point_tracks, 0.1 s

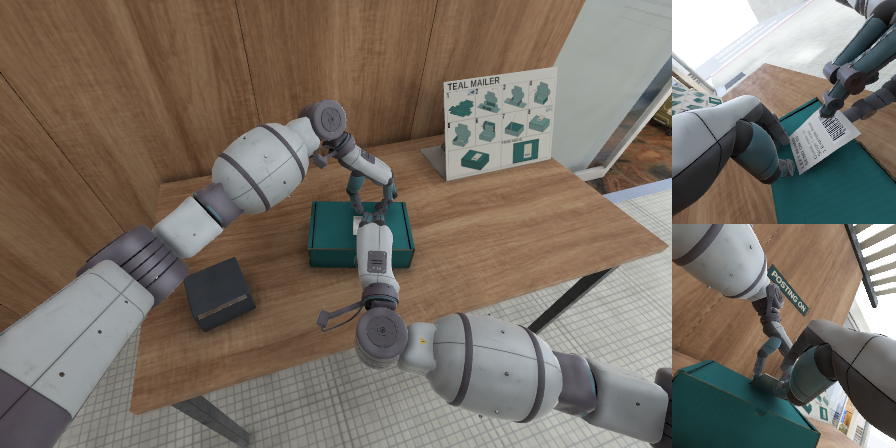R 74 15 680, 8 -27 96, 6 -96 -28, 10, tips 21 36 153, 23 80 155, 9 54 93. L 87 -42 785, 1 73 68, -100 -1 3, 29, tips 21 -34 153, 30 -82 155, 6 -83 155. Base. Head 2 48. Camera 1450, 0 -68 -74
0: (369.9, 248.8, 0.565)
1: (367.6, 236.2, 0.685)
2: (368.8, 223.2, 0.676)
3: (0.021, 0.036, 0.153)
4: (0.023, 0.080, 0.155)
5: (0.009, 0.054, 0.093)
10: (371.8, 166.8, 0.702)
11: (359.2, 206.5, 0.785)
12: (378.2, 206.7, 0.784)
13: (0.021, -0.034, 0.153)
14: (0.030, -0.082, 0.155)
15: (0.006, -0.083, 0.155)
base: (0.000, 0.000, 0.000)
head: (0.041, 0.831)

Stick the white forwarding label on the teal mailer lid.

0: (370.3, 248.5, 0.568)
1: (368.0, 235.9, 0.687)
2: (369.1, 223.4, 0.679)
3: (0.022, 0.036, 0.153)
5: (0.009, 0.054, 0.092)
10: (371.6, 170.8, 0.714)
11: (357.2, 209.9, 0.795)
12: (378.0, 210.4, 0.794)
13: (0.021, -0.033, 0.154)
15: (0.005, -0.093, 0.160)
